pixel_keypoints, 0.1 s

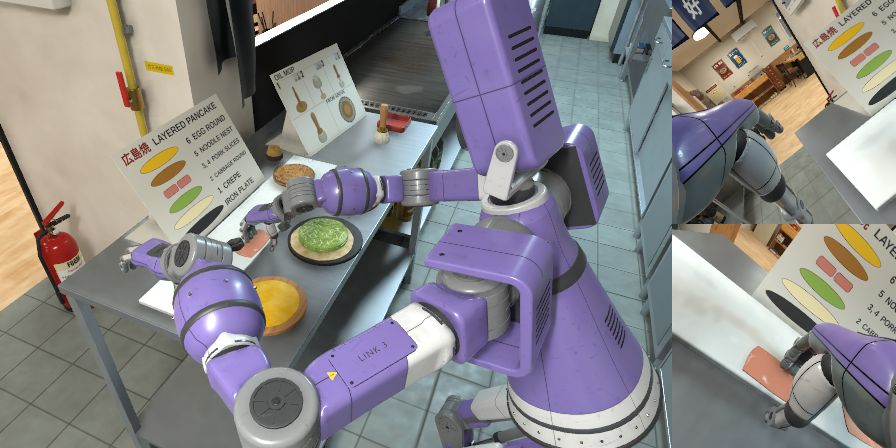R -199 48 1257, -10 73 67, -91 -34 24, 53, tips 15 14 124, 21 83 125, 4 82 125, -12 79 122. L -333 106 902, -30 63 72, 77 60 -21, 96, tips 15 12 123, 21 -106 124, 4 -106 125, -13 -107 122. Base. Camera 824, 2 -80 -60

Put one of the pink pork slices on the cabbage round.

R425476500436534501415521499t500504500i500494500m500495500r500497500 L326525500 B500500500
